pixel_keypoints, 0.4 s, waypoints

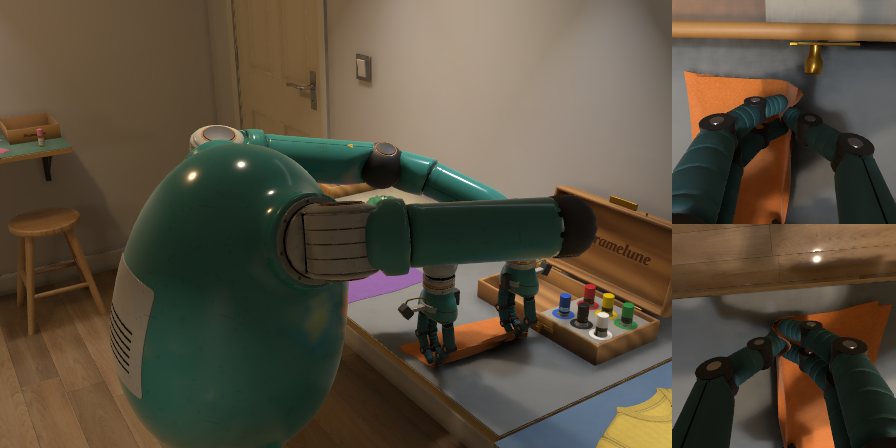R 194 255 1408, 3 92 38, -48 -32 81, 0, tips 0 -7 145, 12 3 146, -12 3 148. L 369 214 1495, 3 92 39, 48 33 -82, 0, tips 0 8 145, 12 -5 147, -12 -2 146. Base. Camera 796, -2 -93 -37

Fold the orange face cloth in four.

R600613500605701495593688505t500488500i500515501m500515499 L681576500684659495671647505t500511500i500488500m500484500 B500500500
